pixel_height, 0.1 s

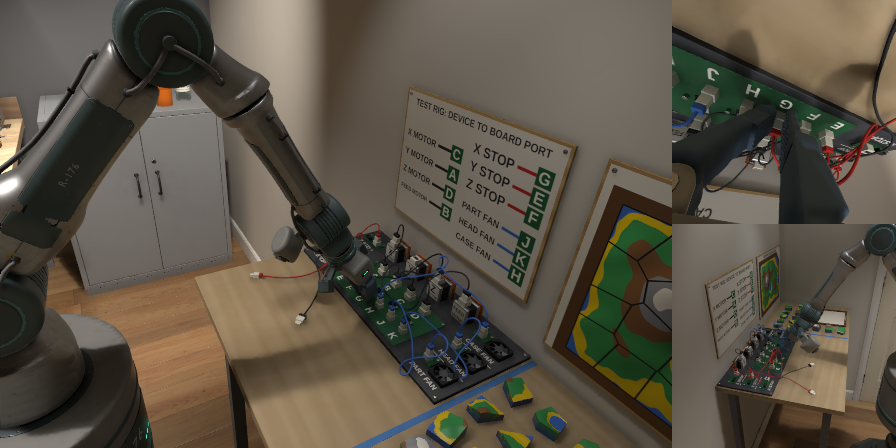R 85 591 773, 37 86 36, -64 -4 77, 12. Base. Camera 628, 2 49 87, 100 -5 0

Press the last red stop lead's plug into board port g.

R361290029499500502488 B500500500
